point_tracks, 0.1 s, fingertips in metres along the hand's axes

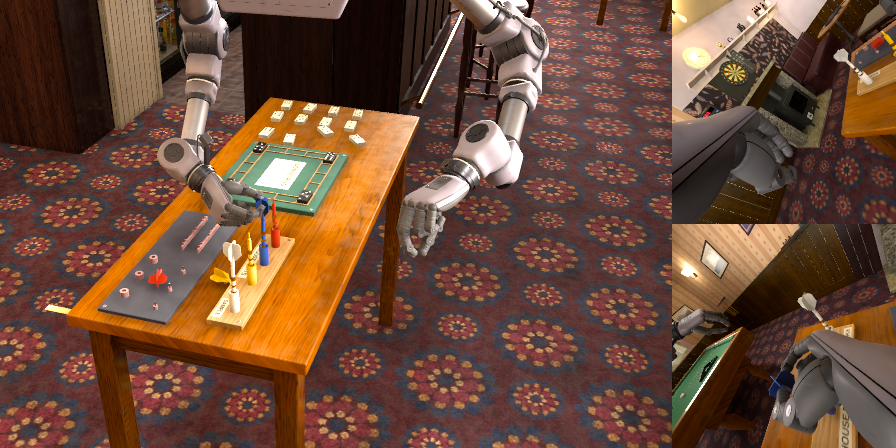R -148 -32 1573, 95 21 21, -1 73 -69, 1, tips 15 32 108, 21 54 110, 5 44 66, -12 41 58, -27 38 53. L 142 43 1329, -15 98 12, 84 6 54, 12, tips 15 -33 124, 22 -61 125, 5 -60 125, -11 -40 66, -27 -38 59. Base. Camera 940, 2 -85 -52
0: (206.8, 194.9, 1.547)
1: (264.3, 204.0, 1.580)
2: (263.5, 211.4, 1.565)
3 thumb: (0.015, 0.032, 0.108)
4 index: (0.021, 0.054, 0.110)
5 middle: (0.005, 0.044, 0.066)
6 ring: (-0.012, 0.041, 0.058)
7 little: (-0.027, 0.038, 0.053)
10: (426.4, 179.8, 1.314)
11: (422.7, 247.7, 1.337)
12: (408.3, 246.9, 1.320)
13 thumb: (0.015, -0.033, 0.124)
14 index: (0.022, -0.061, 0.125)
15 middle: (0.005, -0.060, 0.125)
16 ring: (-0.011, -0.040, 0.066)
17 little: (-0.027, -0.038, 0.059)
base: (0.000, 0.000, 0.000)

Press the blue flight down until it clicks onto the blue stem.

0: (206.7, 196.9, 1.536)
1: (263.8, 204.0, 1.578)
2: (264.0, 210.9, 1.565)
3 thumb: (0.016, 0.038, 0.106)
4 index: (0.021, 0.048, 0.106)
5 middle: (0.005, 0.044, 0.064)
6 ring: (-0.012, 0.042, 0.056)
7 little: (-0.027, 0.039, 0.052)
10: (426.4, 179.8, 1.314)
11: (422.7, 247.7, 1.337)
12: (408.2, 246.9, 1.320)
14 index: (0.021, -0.060, 0.125)
